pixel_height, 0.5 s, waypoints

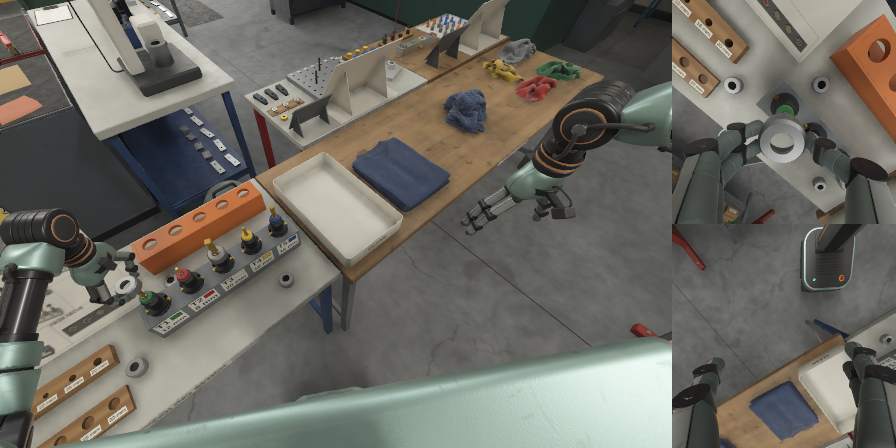R 337 455 326, 0 100 0, -99 0 -16, 126, tips 0 -75 146, 12 74 147, -12 74 147. L -495 628 261, 0 100 0, 11 0 99, 41, tips 0 29 145, 12 -29 146, -12 -29 146. Base. Camera 875, 0 82 57, 100 0 0

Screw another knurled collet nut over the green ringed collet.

R504219420i500500500m500500500 L129285233501494500485t500476492i500520495m500519495 B500500500
